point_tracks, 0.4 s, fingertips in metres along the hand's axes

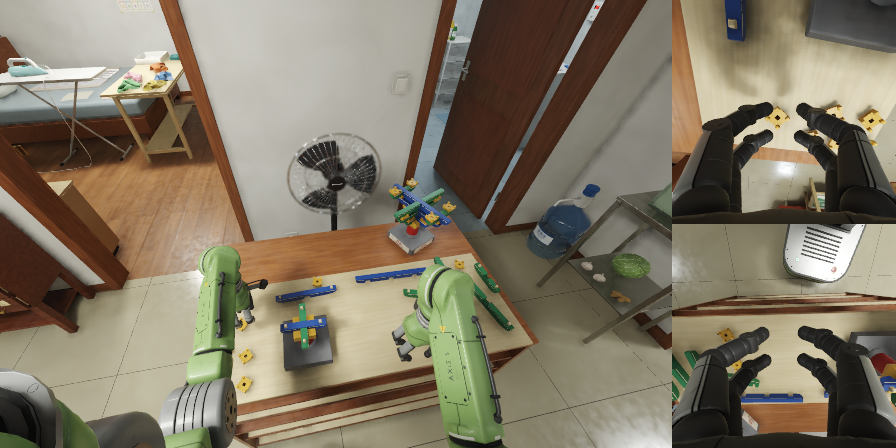R 190 295 642, 0 72 70, -98 12 -13, 31, tips 18 -23 146, 18 24 147, -18 24 147, -18 -24 147. L -274 273 812, 1 72 69, 30 66 -69, 25, tips 18 21 147, 18 -20 146, -18 -21 146, -18 20 146. Base. Head 5 45. Camera 1680, 0 -71 -70
0: (426.5, 323.6, 0.558)
1: (424.5, 344.4, 0.645)
2: (404.3, 348.2, 0.639)
3 thumb: (0.018, -0.023, 0.146)
4 index: (0.018, 0.024, 0.147)
5 middle: (-0.018, 0.024, 0.147)
6 ring: (-0.018, -0.024, 0.147)
10: (233.6, 291.7, 0.729)
11: (244.9, 319.9, 0.797)
12: (243.9, 306.6, 0.828)
13 thumb: (0.018, 0.021, 0.147)
14 index: (0.018, -0.020, 0.146)
15 middle: (-0.018, -0.021, 0.146)
16 ring: (-0.018, 0.020, 0.146)
base: (0.000, 0.000, 0.000)
head: (0.079, 0.779)

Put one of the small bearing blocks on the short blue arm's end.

0: (426.2, 323.4, 0.559)
1: (424.3, 344.3, 0.646)
2: (404.2, 348.1, 0.639)
3 thumb: (0.018, -0.024, 0.146)
10: (225.4, 296.9, 0.749)
11: (236.9, 323.7, 0.818)
12: (236.0, 310.6, 0.848)
15 middle: (-0.018, -0.021, 0.147)
16 ring: (-0.018, 0.021, 0.146)
